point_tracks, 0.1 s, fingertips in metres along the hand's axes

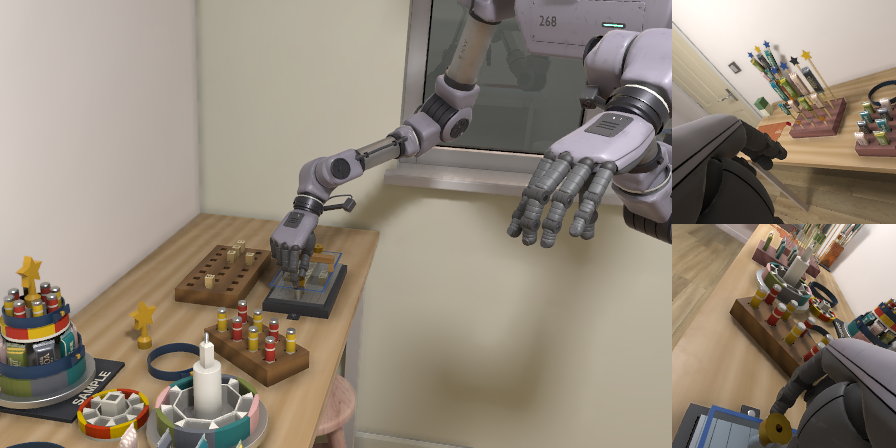R -80 112 1329, -4 96 29, -47 24 -85, 9, tips 13 29 124, 22 63 125, 5 44 65, -12 41 57, -27 38 53. L 242 6 701, -19 95 23, 80 1 60, 96, tips 15 12 123, 26 -105 124, 5 -106 125, -16 -106 122, -40 -102 103. Base. Camera 620, 5 -94 -33
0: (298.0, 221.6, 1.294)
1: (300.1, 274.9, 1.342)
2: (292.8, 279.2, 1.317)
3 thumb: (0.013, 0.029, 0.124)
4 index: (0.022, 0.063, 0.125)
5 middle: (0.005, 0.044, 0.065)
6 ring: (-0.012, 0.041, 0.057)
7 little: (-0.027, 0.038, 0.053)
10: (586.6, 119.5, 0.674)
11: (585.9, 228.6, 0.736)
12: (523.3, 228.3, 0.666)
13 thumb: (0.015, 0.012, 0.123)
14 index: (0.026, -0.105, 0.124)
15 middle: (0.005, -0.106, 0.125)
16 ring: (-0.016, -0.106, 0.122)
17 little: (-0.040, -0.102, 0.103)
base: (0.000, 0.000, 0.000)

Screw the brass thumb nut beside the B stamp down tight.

0: (299.7, 221.7, 1.294)
1: (300.4, 276.1, 1.336)
2: (292.5, 277.8, 1.324)
3 thumb: (0.018, 0.048, 0.118)
4 index: (0.020, 0.043, 0.117)
5 middle: (0.005, 0.044, 0.064)
6 ring: (-0.011, 0.041, 0.057)
7 little: (-0.027, 0.039, 0.052)
10: (586.3, 119.4, 0.674)
11: (585.7, 228.6, 0.736)
12: (523.1, 228.2, 0.666)
